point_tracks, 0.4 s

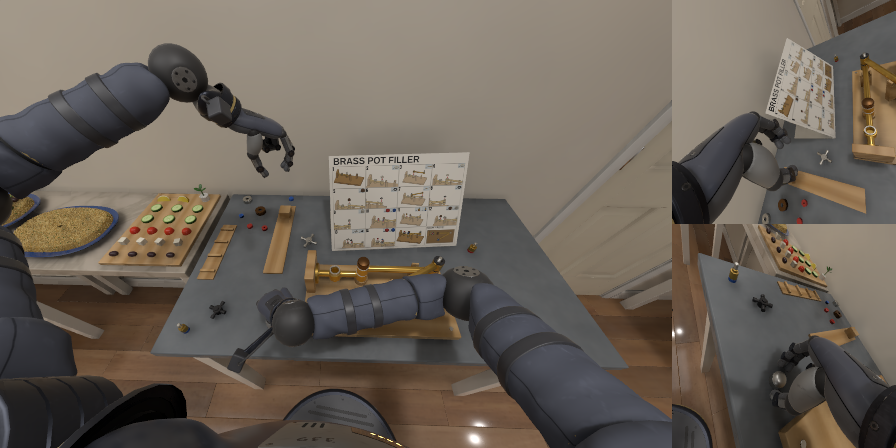R -151 249 569, 0 68 73, -66 -55 51, 36, tips 14 21 124, 24 73 126, 6 73 125, -10 40 66, -21 39 59. L -139 -127 511, 1 68 73, -81 43 -39, 34, tips 15 -22 124, 24 -71 125, 6 -71 126, -10 -41 65, -21 -39 59. Base. Camera 611, 0 -68 -73
0: (264.8, 300.6, 0.482)
1: (281.5, 329.8, 0.555)
2: (270.0, 312.5, 0.584)
3: (0.014, 0.021, 0.124)
4: (0.024, 0.073, 0.126)
5: (0.006, 0.073, 0.125)
6: (-0.010, 0.040, 0.066)
7: (-0.021, 0.039, 0.059)
10: (261.0, 112.3, 0.423)
11: (263.0, 171.1, 0.500)
12: (284.6, 163.3, 0.521)
13: (0.015, -0.022, 0.124)
14: (0.024, -0.071, 0.125)
15: (0.006, -0.071, 0.126)
16: (-0.010, -0.041, 0.065)
17: (-0.021, -0.039, 0.059)
base: (0.000, 0.000, 0.000)

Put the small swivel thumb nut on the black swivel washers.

0: (265.9, 302.5, 0.488)
1: (282.1, 330.7, 0.562)
2: (270.8, 314.0, 0.590)
3: (0.015, 0.023, 0.124)
4: (0.024, 0.070, 0.125)
5: (0.006, 0.071, 0.125)
10: (260.9, 112.6, 0.423)
11: (262.9, 171.3, 0.501)
12: (284.5, 163.5, 0.522)
15: (0.006, -0.072, 0.126)
